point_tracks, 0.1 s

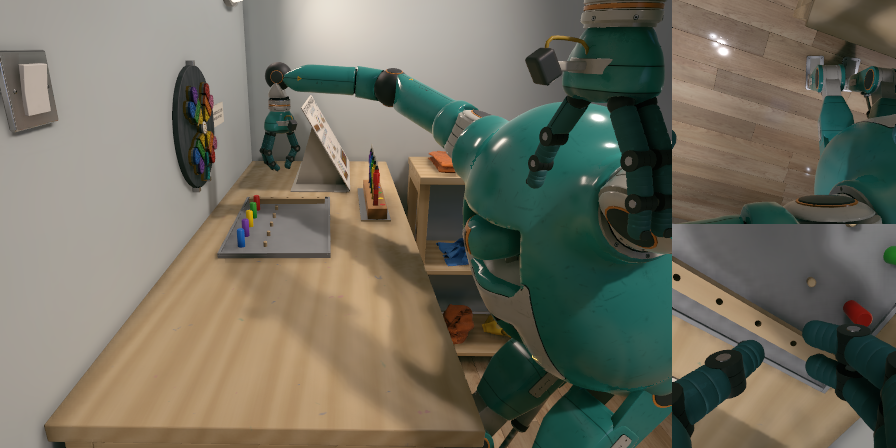R -153 -168 1331, -1 94 34, -81 19 -56, 23, tips 0 -21 146, 12 19 146, -12 21 147. L 237 -28 452, 0 94 35, -25 -34 91, 126, tips 0 75 145, 12 -74 147, -12 -74 147. Base. Camera 441, 0 -94 -35
0: (279.0, 119.5, 1.290)
1: (286.8, 162.1, 1.343)
2: (273.4, 164.0, 1.319)
3: (0.000, -0.021, 0.146)
4: (0.012, 0.019, 0.146)
5: (-0.012, 0.021, 0.147)
10: (611.3, 59.7, 0.410)
11: (536.5, 174.3, 0.518)
12: (650.4, 218.9, 0.385)
13: (0.000, 0.075, 0.145)
14: (0.012, -0.074, 0.147)
15: (-0.012, -0.074, 0.147)
base: (0.000, 0.000, 0.000)

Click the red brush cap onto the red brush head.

0: (263.4, 125.9, 1.275)
1: (271.5, 169.0, 1.326)
2: (257.4, 170.7, 1.303)
3: (0.000, -0.020, 0.146)
5: (-0.012, 0.020, 0.147)
10: (611.2, 59.9, 0.410)
11: (536.5, 174.4, 0.518)
12: (650.4, 219.2, 0.385)
